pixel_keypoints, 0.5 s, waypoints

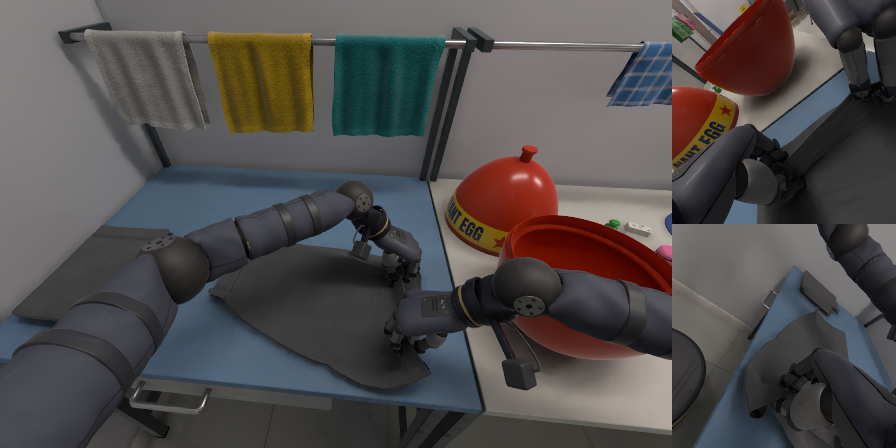R 125 214 496, -3 74 68, -98 -17 14, 2, tips 16 42 123, 20 59 126, 3 58 125, -13 55 123, -28 54 110. L 136 119 644, 0 75 67, -99 -6 8, 0, tips 15 -47 121, 21 -59 126, 4 -56 125, -12 -53 122, -27 -55 109. Base. Head 0 42. Camera 1327, 0 -74 -67

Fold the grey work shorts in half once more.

R590628497577686499567683497t504529485i499479492m501491496r501498498l500500500 L569521500550577501571579498t500524504i500495499m500492500r500489500l500489500 B500500500
